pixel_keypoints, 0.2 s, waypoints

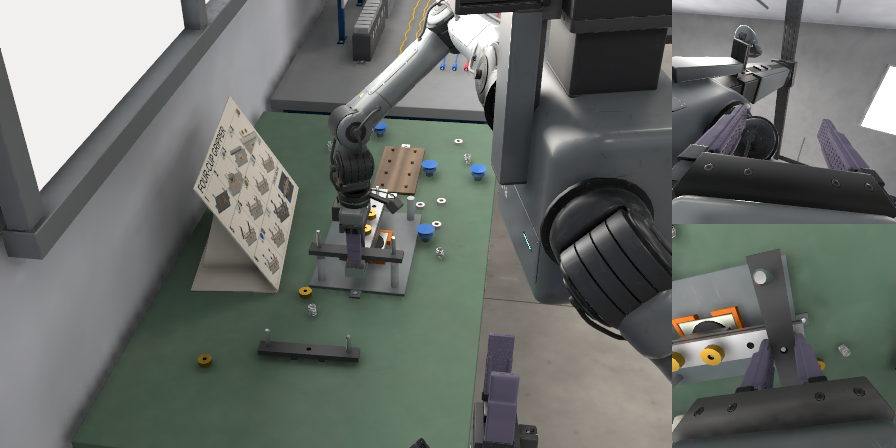R 43 54 1865, 4 83 56, -21 56 -80, 30. L 182 153 964, 4 -96 -28, -15 27 -95, 94. Base. Camera 1191, -4 -83 -56

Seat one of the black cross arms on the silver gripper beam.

R518473503520539497518547509 L654848501666742500663674500 B500500500
